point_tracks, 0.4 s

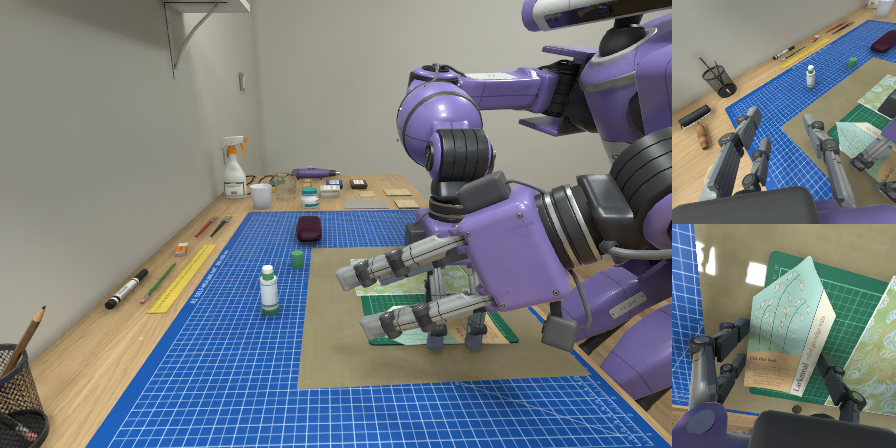R 163 144 572, 1 94 33, -4 -33 94, 104. L 48 64 389, -76 35 55, 48 -28 84, 58. Camera 339, -1 -95 -31
0: (447.8, 244.2, 0.532)
1: (454.4, 341.7, 0.514)
2: (429.7, 295.5, 0.630)
10: (495.5, 248.0, 0.323)
11: (394.0, 269.7, 0.421)
12: (366.2, 300.8, 0.356)

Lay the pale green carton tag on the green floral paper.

0: (448.7, 227.5, 0.527)
1: (455.1, 324.3, 0.509)
2: (431.1, 284.0, 0.620)
10: (495.5, 247.8, 0.323)
11: (394.0, 269.6, 0.421)
12: (366.2, 300.6, 0.356)
